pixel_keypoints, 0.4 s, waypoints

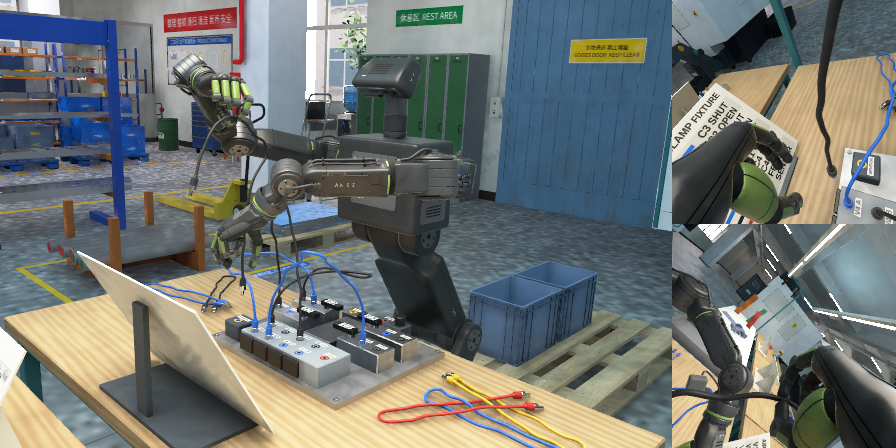R -203 -209 1256, 23 90 -36, 63 -42 -65, 0, tips 18 35 107, 22 52 109, 6 45 63, -10 43 56, -22 42 51. L -201 79 1285, -2 90 43, 100 5 -5, 35, tips 15 -22 125, 23 -72 125, 6 -72 125, -10 -41 65, -21 -39 59. Base. Camera 612, 3 -97 -23

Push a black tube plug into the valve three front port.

R391275499397351501404341498t500508496i499493496m500500500r500500500l501499500 L401477500418556500390554500t500501499m500501500r500500499l500500499 B500500500
